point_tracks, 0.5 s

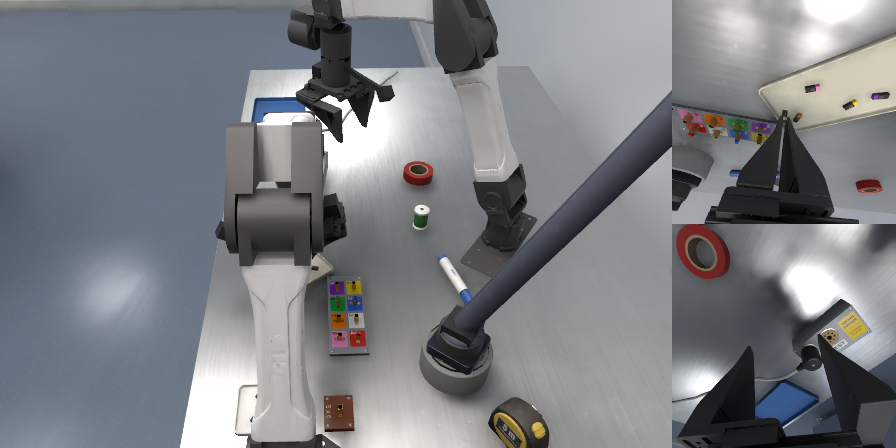R 33 -188 1090, -1 76 65, -64 50 -58, 75. L -59 64 911, 26 73 63, -4 -65 76, 5. Camera 687, 0 -76 -66
0: (353.1, 72.1, 1.012)
1: (366.0, 119.2, 1.118)
2: (336.2, 138.2, 1.062)
10: (275.7, 207.5, 0.835)
11: (299.7, 256.1, 0.920)
12: (299.5, 266.5, 0.902)

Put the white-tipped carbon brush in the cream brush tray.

0: (353.1, 72.1, 1.012)
1: (365.9, 119.3, 1.118)
2: (336.2, 138.3, 1.062)
10: (275.9, 210.5, 0.840)
11: (299.4, 259.0, 0.924)
12: (299.3, 267.5, 0.909)
